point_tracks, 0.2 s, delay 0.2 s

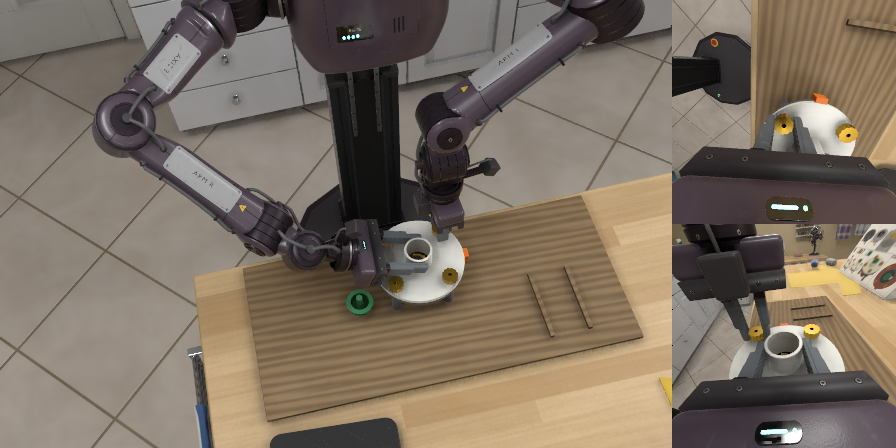R 144 52 1432, 96 2 29, 14 84 -53, 50. L 188 6 1462, 8 53 85, 23 82 -53, 25. Base. Camera 1366, -8 -52 -85
0: (352.0, 251.3, 1.397)
1: (412.3, 235.7, 1.451)
2: (420.0, 269.1, 1.414)
10: (440.8, 189.3, 1.360)
11: (442.4, 236.7, 1.450)
12: (434.9, 216.4, 1.474)
base: (0.000, 0.000, 0.000)

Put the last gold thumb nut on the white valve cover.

0: (351.8, 251.3, 1.397)
1: (412.6, 238.0, 1.448)
2: (419.3, 266.6, 1.416)
10: (440.9, 189.6, 1.362)
11: (435.1, 230.4, 1.460)
12: (441.8, 223.1, 1.467)
